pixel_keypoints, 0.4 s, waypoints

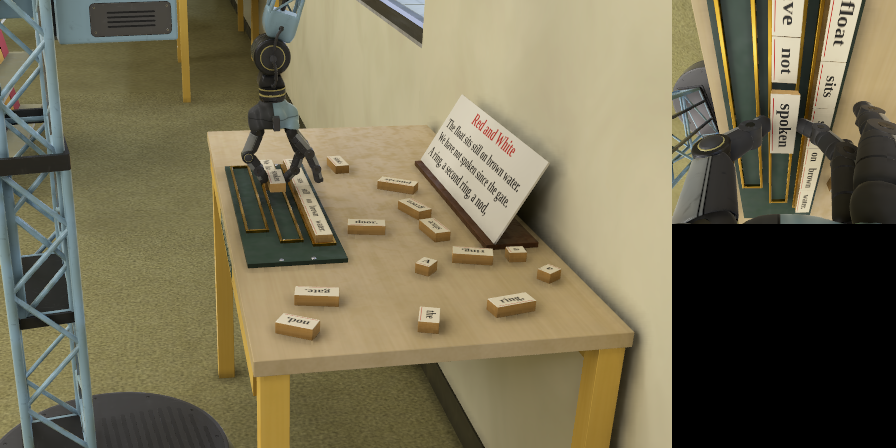R -138 -116 2085, 2 92 39, 98 -9 16, 31, tips 0 -29 175, 30 98 175, 0 25 178, -30 94 176. Base. Camera 754, 2 -93 -38

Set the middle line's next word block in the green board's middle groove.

R437353503431429503447426502t500507498i500500500m500488496r500500500 B500500500
